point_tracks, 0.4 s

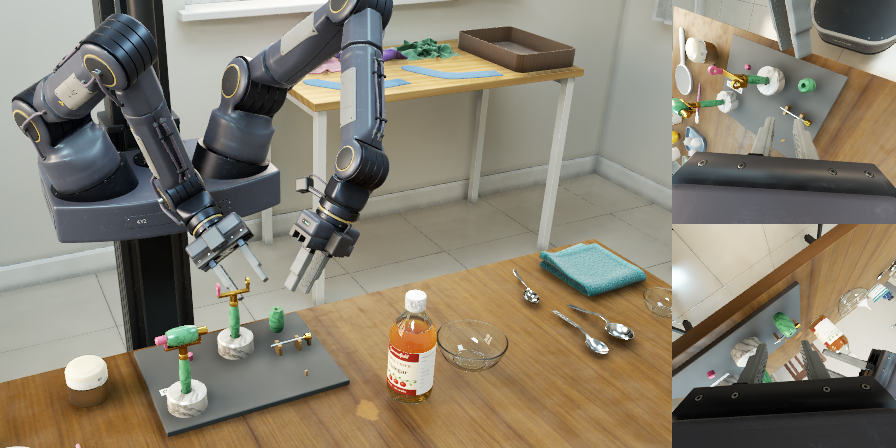R -152 107 1373, 59 77 -24, 80 -60 2, 44. L -61 99 1294, -46 87 19, 63 17 76, 24. Base. Camera 794, 2 -89 -45
0: (211.5, 230.9, 1.402)
1: (234.3, 294.3, 1.372)
2: (263.2, 272.6, 1.373)
10: (331.5, 220.2, 1.271)
11: (307.1, 284.1, 1.311)
12: (289.4, 281.2, 1.277)
base: (0.000, 0.000, 0.000)

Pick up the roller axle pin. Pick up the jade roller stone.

0: (227.3, 232.4, 1.405)
1: (242.5, 296.7, 1.363)
2: (274.3, 281.2, 1.386)
10: (358.0, 242.7, 1.303)
11: (313.7, 295.3, 1.334)
12: (316.5, 302.9, 1.291)
